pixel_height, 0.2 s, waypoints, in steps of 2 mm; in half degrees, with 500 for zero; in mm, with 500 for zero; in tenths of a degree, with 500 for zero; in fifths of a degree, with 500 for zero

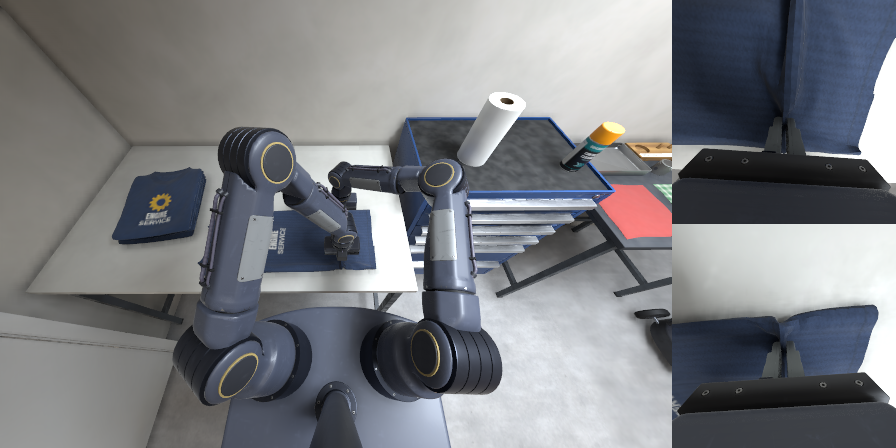R 19 740 506, 0 100 -4, 100 0 0, 7. L 19 739 336, 0 100 7, 100 0 1, 6. Base. Head 0 57. Camera 1586, 0 84 54, 100 0 0

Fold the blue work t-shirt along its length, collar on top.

R338214431500500499499 L338253432500500499501 B500500500
